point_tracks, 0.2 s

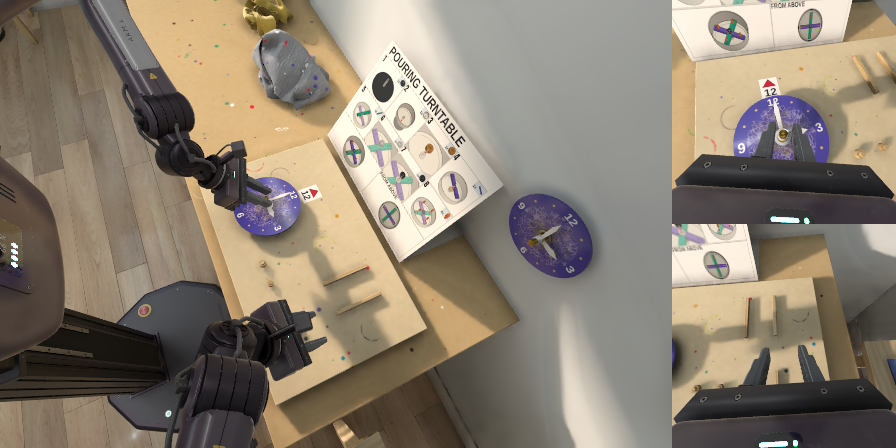R -41 193 618, 50 11 86, 43 82 -36, 39. L -163 -63 775, 59 28 76, 12 90 -42, 23. Base. Camera 767, 7 -43 -90
0: (269.3, 340.1, 0.515)
1: (306.4, 313.2, 0.629)
2: (319.6, 343.5, 0.607)
10: (220.0, 175.6, 0.684)
11: (264.6, 203.8, 0.765)
12: (264.1, 187.7, 0.784)
base: (0.000, 0.000, 0.000)

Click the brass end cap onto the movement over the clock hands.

0: (269.3, 340.1, 0.515)
1: (306.4, 313.1, 0.629)
2: (319.7, 343.4, 0.608)
10: (215.6, 167.2, 0.662)
11: (262.0, 197.2, 0.744)
12: (261.5, 180.8, 0.762)
